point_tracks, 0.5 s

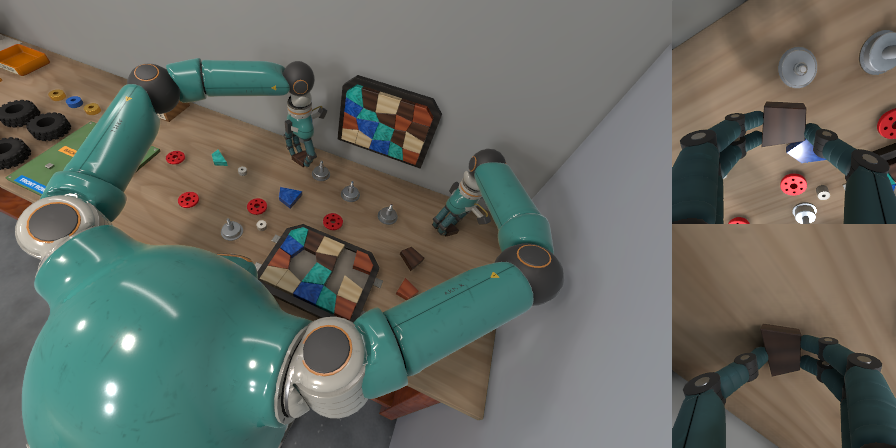R 314 2 896, -8 56 82, -86 38 -34, 29, tips 0 -24 145, 12 23 147, -12 22 146. L -99 -194 914, -6 58 82, 59 68 -44, 38, tips 0 28 145, 12 -27 146, -12 -28 147. Base. Camera 1610, 7 -58 -81
0: (464.6, 196.9, 0.797)
1: (453.2, 220.4, 0.905)
2: (440.3, 227.1, 0.888)
3: (0.000, -0.024, 0.145)
4: (0.012, 0.023, 0.147)
5: (-0.012, 0.022, 0.146)
10: (299.2, 120.1, 0.817)
11: (306.2, 161.3, 0.902)
12: (295.1, 149.4, 0.927)
13: (0.000, 0.028, 0.145)
14: (0.012, -0.027, 0.146)
15: (-0.012, -0.028, 0.147)
base: (0.000, 0.000, 0.000)

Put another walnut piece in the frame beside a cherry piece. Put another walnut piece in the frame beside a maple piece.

0: (464.6, 197.0, 0.797)
1: (451.3, 221.5, 0.902)
2: (442.3, 226.1, 0.890)
3: (0.000, -0.014, 0.142)
4: (0.012, 0.013, 0.144)
5: (-0.012, 0.015, 0.144)
10: (319.2, 148.6, 0.755)
11: (326.2, 184.8, 0.850)
12: (310.2, 181.6, 0.853)
13: (0.000, 0.017, 0.143)
14: (0.012, -0.019, 0.144)
15: (-0.012, -0.018, 0.145)
